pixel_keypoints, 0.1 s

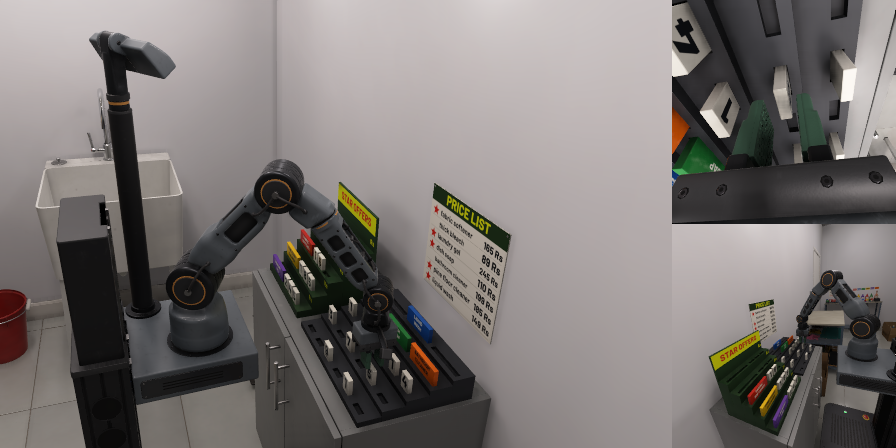R 89 331 1397, -5 90 43, -93 11 -34, 25. Base. Camera 978, 4 -91 -42

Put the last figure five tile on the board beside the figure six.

R539643502 B500500500
